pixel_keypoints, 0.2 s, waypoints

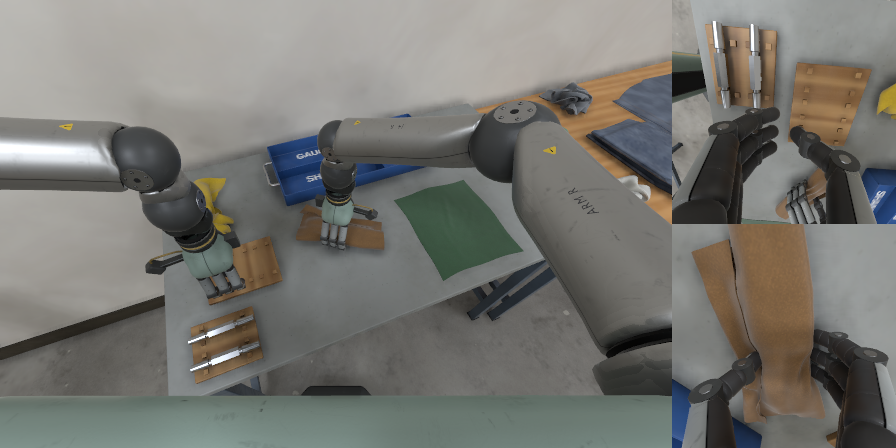R 8 20 789, 1 57 82, -28 79 -54, 52, tips 0 -33 144, 23 39 146, 0 37 146, -23 36 146. L -222 110 586, 1 59 81, -36 -75 55, 12, tips 0 16 145, 23 -14 146, 0 -14 147, -23 -14 147. Base. Head 0 54. Camera 672, 0 -58 -81

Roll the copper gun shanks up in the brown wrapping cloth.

R502468504505496499499520509t500505500i500492500m500494500r500495500 L370533500390571497393587503t500500500i500500500m500500500r500500500 B500500500 E499500
